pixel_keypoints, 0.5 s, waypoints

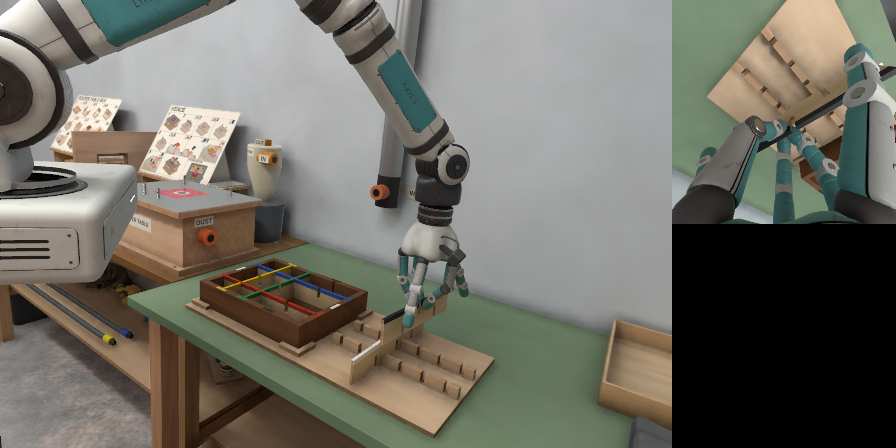R 159 140 808, -8 96 25, -73 -23 64, 2, tips 0 -8 145, 97 -32 141, 6 8 146, -6 8 146, -98 -32 141. Camera 456, 8 -96 -25

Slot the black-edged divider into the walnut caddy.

R595515499588615485583603512t500525481i495502503m485479481r515480482l506502503
